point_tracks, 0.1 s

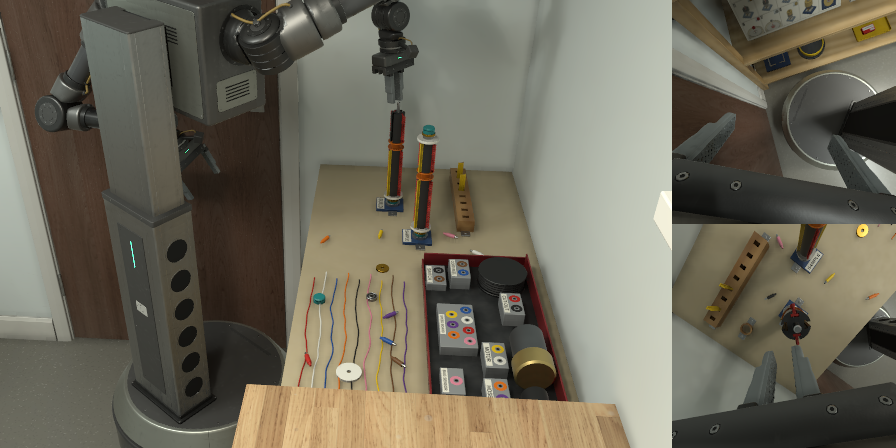R 153 -329 1916, 9 89 44, -70 37 -61, 20. L -375 -117 2074, 45 76 47, -51 65 -57, 110. Base. Camera 1814, 1 -85 -53
0: (391.5, 50.0, 1.863)
1: (399.0, 94.1, 1.928)
2: (388.9, 98.2, 1.904)
10: (177.9, 146.7, 2.018)
11: (187.0, 195.9, 2.037)
12: (215.3, 167.3, 2.111)
base: (0.000, 0.000, 0.000)

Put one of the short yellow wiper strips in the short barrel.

0: (408.9, 53.0, 1.878)
1: (415.3, 95.8, 1.948)
2: (407.7, 100.8, 1.919)
10: (178.3, 146.7, 2.018)
11: (187.2, 195.8, 2.037)
12: (215.5, 167.3, 2.111)
